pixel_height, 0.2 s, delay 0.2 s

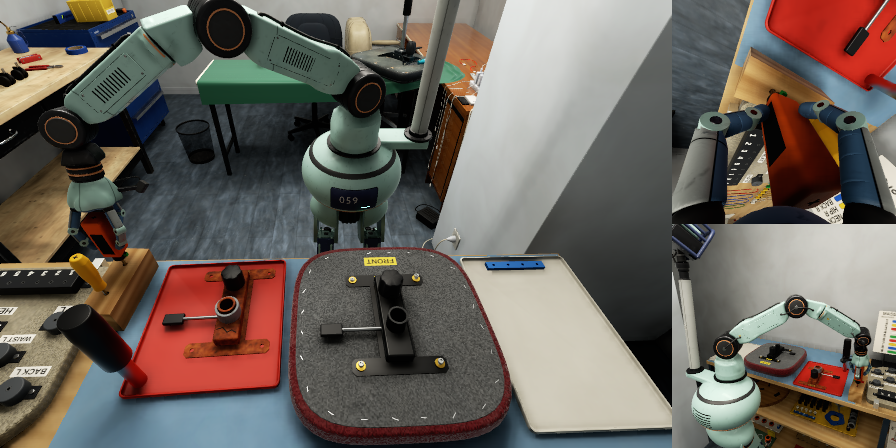R -506 527 504, -1 96 -27, 2 -27 -96, 40, tips 0 -26 146, 25 13 146, -26 14 146. Base. Camera 679, 1 68 73, 100 -1 0

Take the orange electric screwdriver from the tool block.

R107236166500500500485t500524489i468483480m532483481 B500500500
